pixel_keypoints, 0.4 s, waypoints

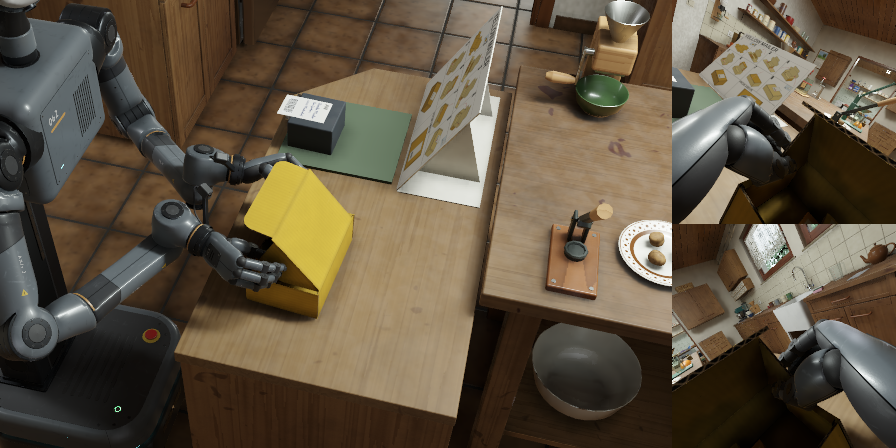R -117 78 1682, 91 19 36, 20 56 -80, 8, tips 17 37 123, 25 64 126, 6 58 125, -13 53 120. L -66 -67 1825, 73 67 -11, -65 64 -40, 1, tips 16 -37 124, 24 -57 125, 6 -52 125, -13 -47 120. Base. Camera 2179, 4 -70 -72

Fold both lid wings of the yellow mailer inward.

R380543500436546509442574493t499480500i501517497m500519499r499518501 L427396500465456501470450499t501492498i500509497m500503498r500500500 B500500500
